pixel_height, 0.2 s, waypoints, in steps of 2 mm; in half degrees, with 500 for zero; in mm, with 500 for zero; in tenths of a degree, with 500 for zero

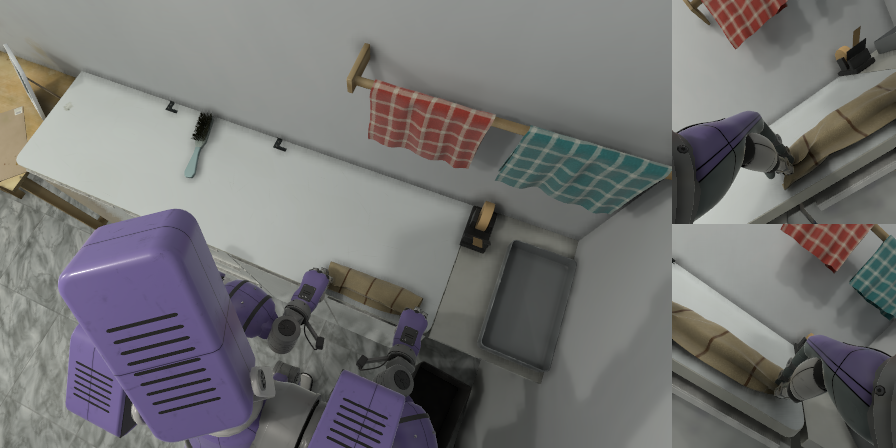R 96 1140 177, 16 91 37, 37 -41 83, 0, tips 15 43 125, 21 54 127, 4 45 124, -12 47 122. L -121 1138 272, 16 91 38, -36 41 -84, 0, tips 15 -42 126, 22 -53 126, 4 -51 127, -13 -47 122. Base. Camera 1965, -8 93 36, 100 8 0

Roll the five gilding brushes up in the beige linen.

R408316413500500500501t502517493i499488496m500498499r500500500 L325281413500500500500t502479493i498512496m500507496r500500500 B500500500
